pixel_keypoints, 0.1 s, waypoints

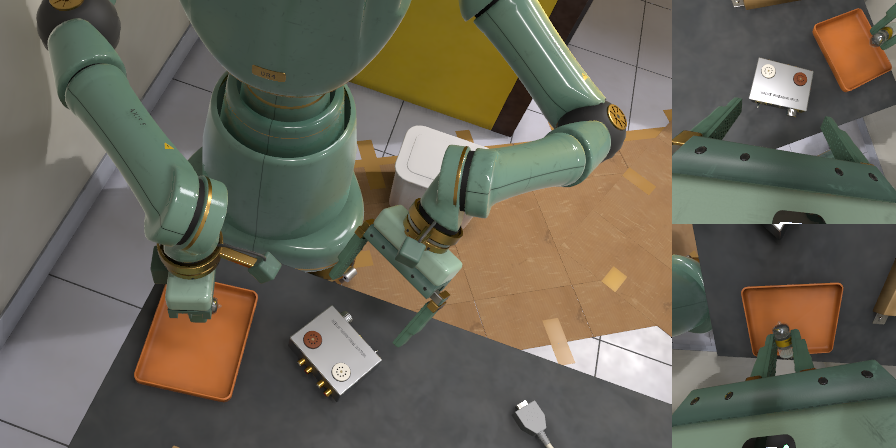R -171 99 868, -10 54 83, 1 84 -54, 21. L 44 101 891, -51 72 47, -67 -68 31, 110. Camera 888, 13 -50 -85

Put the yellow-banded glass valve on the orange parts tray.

R356546503361607495360629508 L604464482515514484584622483
